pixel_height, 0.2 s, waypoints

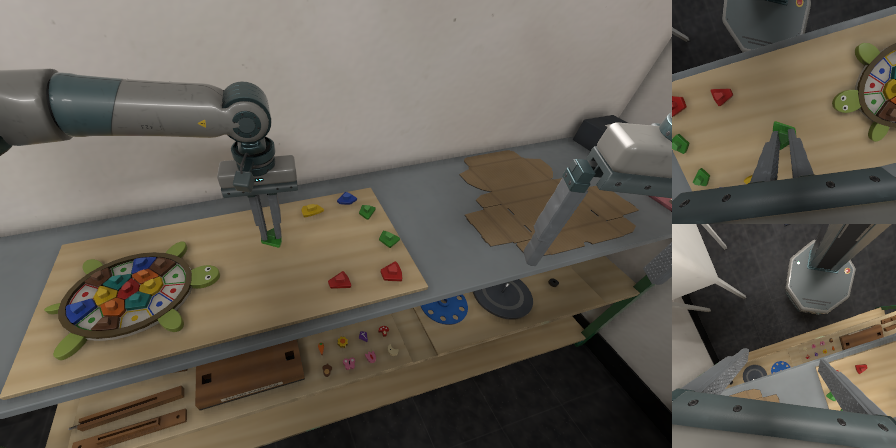R 314 310 246, 0 100 0, -98 0 20, 128. L -134 481 460, 0 100 1, -99 0 -16, 17. Base. Camera 573, 0 71 71, 100 0 0

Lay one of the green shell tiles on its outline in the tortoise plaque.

R594261263500500500500 L227239092499481500483 B500500500
